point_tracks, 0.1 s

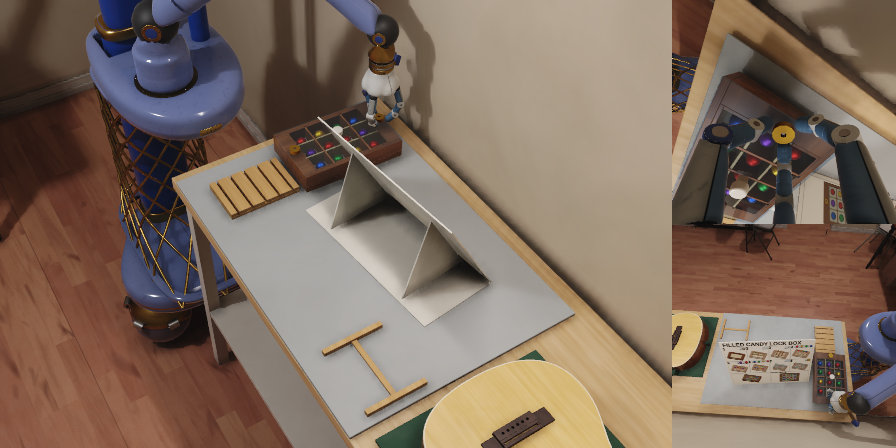R 107 -267 2100, 0 68 73, 55 61 -57, 30, tips 0 -23 146, 20 12 146, -20 12 146. Base. Camera 1441, 0 -68 -73
0: (379.8, 76.7, 2.012)
1: (372.2, 110.2, 2.114)
2: (383.9, 121.0, 2.086)
3: (0.000, -0.023, 0.146)
4: (0.020, 0.012, 0.146)
5: (-0.020, 0.012, 0.146)
base: (0.000, 0.000, 0.000)

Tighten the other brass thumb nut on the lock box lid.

0: (379.9, 76.2, 2.012)
1: (371.1, 110.1, 2.113)
2: (385.1, 120.1, 2.087)
4: (0.020, 0.012, 0.147)
5: (-0.021, 0.013, 0.146)
